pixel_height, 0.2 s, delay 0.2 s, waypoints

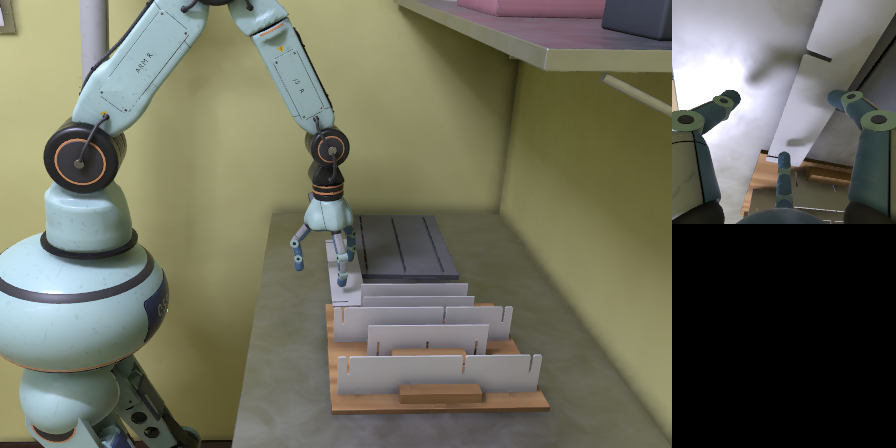R -1 554 1099, 4 100 -1, 99 -4 -16, 108, tips 0 -62 147, 54 31 146, -53 31 147. Base. Camera 596, 1 39 92, 100 -2 0

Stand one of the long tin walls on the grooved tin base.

R332264043501530502499t500500500i500500500m500500500 B500500500
